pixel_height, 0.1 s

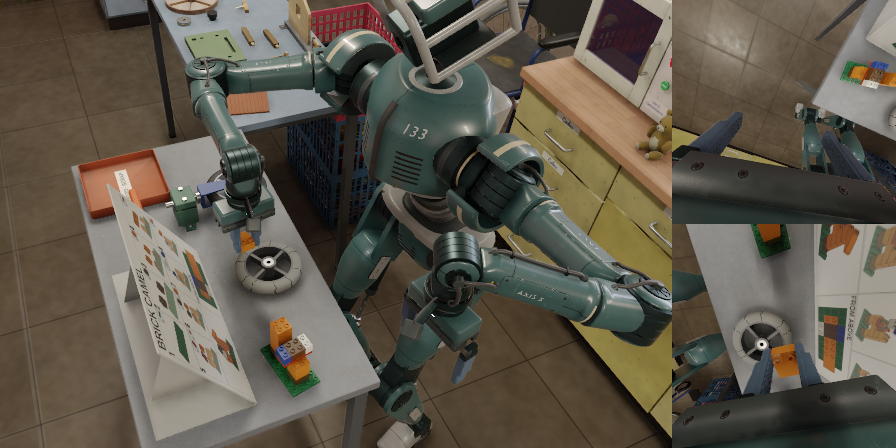R -133 972 896, 0 100 0, -86 0 -51, 30. L 196 851 573, 0 100 0, -58 0 82, 110. Base. Camera 1129, 4 71 70, 100 -5 0

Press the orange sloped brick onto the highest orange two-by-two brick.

R256263151499495500490 L432346278 B500500500
